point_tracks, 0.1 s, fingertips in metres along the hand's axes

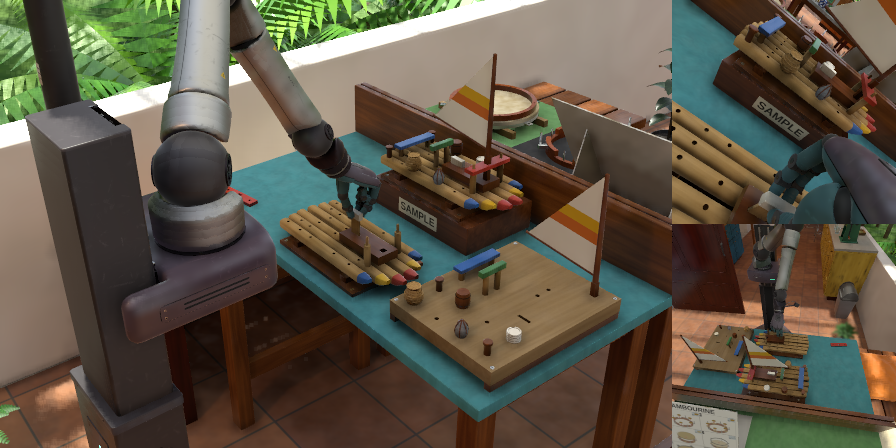R 41 -27 1760, 0 86 51, 81 -30 50, 7, tips 15 36 124, 23 58 125, 6 59 125, -10 42 56, -22 41 51. Base. Camera 986, -3 -86 -50
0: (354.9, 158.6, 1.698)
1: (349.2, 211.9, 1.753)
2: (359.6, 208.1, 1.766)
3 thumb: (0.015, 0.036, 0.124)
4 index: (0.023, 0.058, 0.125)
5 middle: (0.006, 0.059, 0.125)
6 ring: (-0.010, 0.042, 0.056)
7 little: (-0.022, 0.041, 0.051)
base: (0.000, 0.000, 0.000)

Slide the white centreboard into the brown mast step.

0: (354.7, 162.9, 1.703)
1: (350.4, 215.5, 1.759)
2: (358.1, 212.6, 1.769)
3 thumb: (0.016, 0.050, 0.120)
4 index: (0.023, 0.050, 0.123)
5 middle: (0.006, 0.053, 0.123)
6 ring: (-0.010, 0.042, 0.057)
